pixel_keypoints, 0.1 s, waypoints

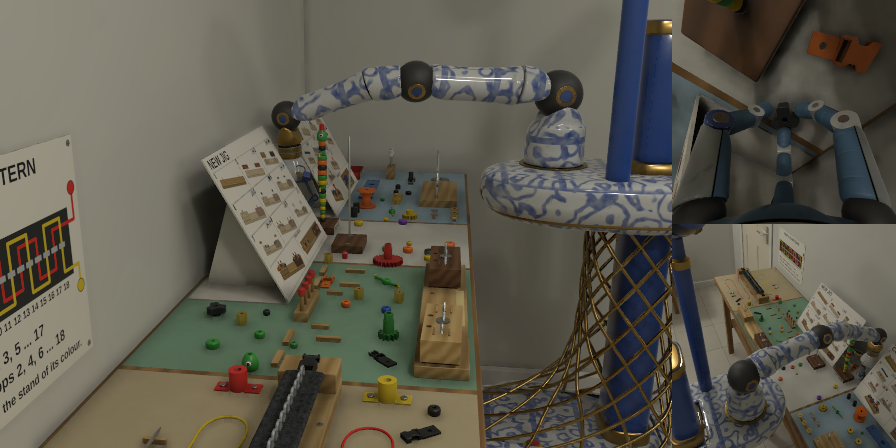R -103 -27 1857, 7 94 32, -99 5 9, 30, tips 0 -23 146, 20 12 146, -20 11 147. Base. Camera 503, -1 -96 -27

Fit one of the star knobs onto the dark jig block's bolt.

R455416500467484500451484500t500500500i500500500m500500500 B500499500
